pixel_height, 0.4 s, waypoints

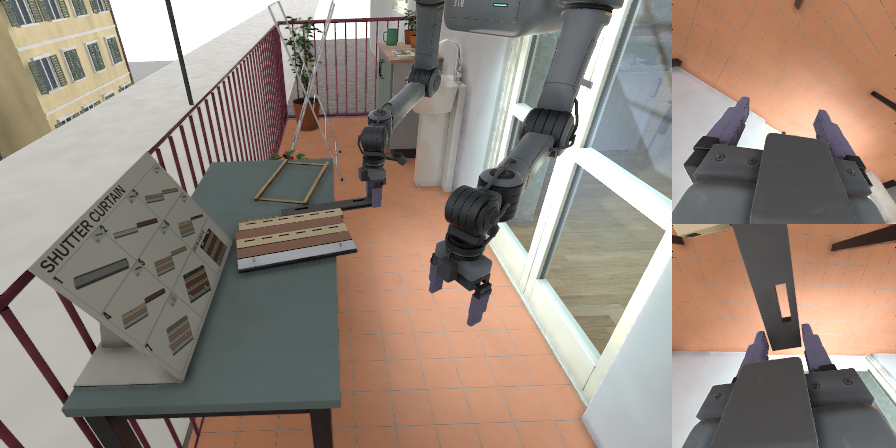R 105 623 1108, 2 100 1, -23 -1 97, 50. L 216 548 559, 0 100 0, -50 0 87, 94. Base. Camera 639, -2 54 84, 100 3 0

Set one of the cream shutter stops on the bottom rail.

R383197016499500501500 L454300090 B500500500
